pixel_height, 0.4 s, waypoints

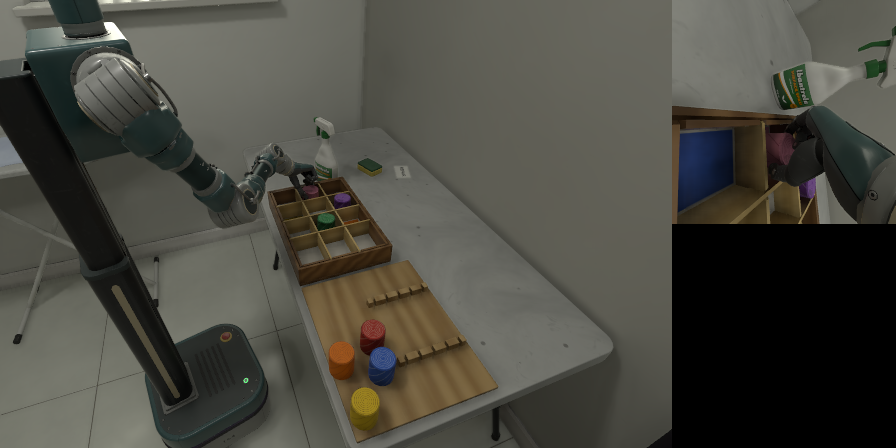R -100 743 1104, 43 89 -16, 37 -1 93, 28, tips 15 17 125, 15 75 125, 6 43 73, -10 40 65, -21 39 58. Base. Camera 815, 0 63 78, 100 0 0

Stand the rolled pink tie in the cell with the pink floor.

R308190072500500500507t500494500i500507500m500500501r500500500l500500501 B500500500
